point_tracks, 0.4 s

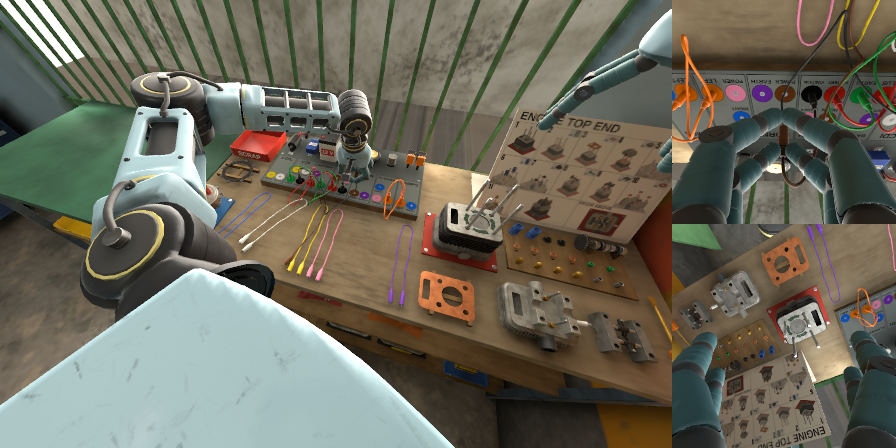R 354 -118 299, 0 59 81, -74 -55 40, 112, tips 19 -66 131, 19 66 131, -19 66 131, -19 -66 131. L 55 -145 666, 9 33 94, -96 -23 18, 0, tips 19 5 131, 19 -8 130, -19 -10 131, -19 9 131. Base. Head 43 54. Camera 1400, 0 -59 -81
0: (736.7, 8.2, 0.202)
1: (673.9, 153.6, 0.272)
2: (550.5, 114.2, 0.325)
3: (0.019, -0.066, 0.131)
4: (0.019, 0.066, 0.131)
5: (-0.019, 0.066, 0.131)
6: (-0.019, -0.066, 0.131)
10: (353.2, 146.5, 0.553)
11: (350.7, 172.3, 0.667)
12: (357.4, 173.6, 0.664)
13: (0.019, 0.005, 0.131)
14: (0.019, -0.008, 0.130)
15: (-0.019, -0.010, 0.131)
16: (-0.019, 0.009, 0.131)
base: (0.000, 0.000, 0.000)
head: (0.744, 0.938)

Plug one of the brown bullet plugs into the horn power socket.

0: (736.6, 8.2, 0.202)
1: (673.9, 153.6, 0.272)
2: (550.5, 114.3, 0.325)
10: (351.4, 150.7, 0.561)
11: (349.2, 175.5, 0.675)
12: (355.8, 176.9, 0.672)
13: (0.019, 0.003, 0.130)
14: (0.019, -0.004, 0.129)
15: (-0.019, -0.004, 0.129)
16: (-0.019, 0.003, 0.129)
